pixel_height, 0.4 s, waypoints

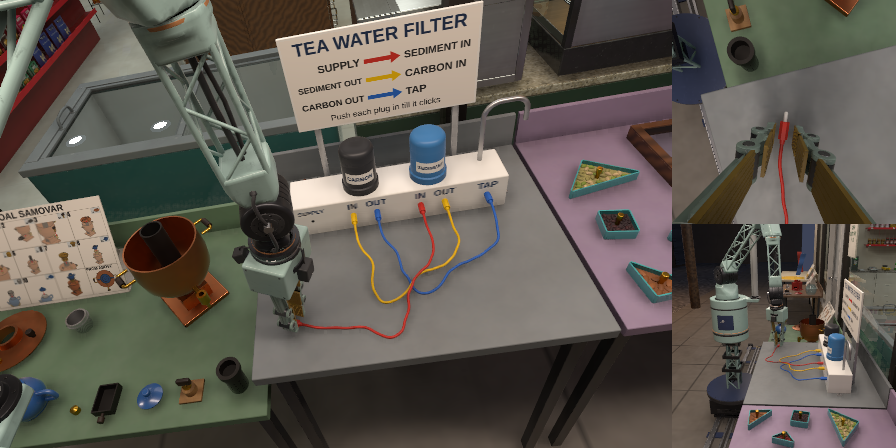R -218 796 517, -10 99 3, 31 0 95, 28. Camera 832, -11 71 69, 99 15 0

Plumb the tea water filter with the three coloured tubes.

R293317027500500500500
